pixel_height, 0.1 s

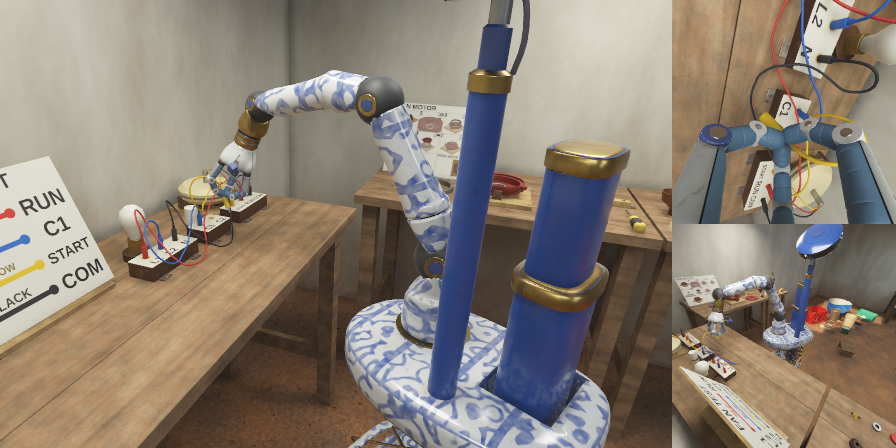R -274 404 1119, -41 91 3, -79 -37 49, 1, tips 0 -8 130, 8 2 133, -9 3 133. Base. Camera 542, 1 39 92, 100 -3 0

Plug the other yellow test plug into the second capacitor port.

R219191136514489517499t500506496i485494488m515494488
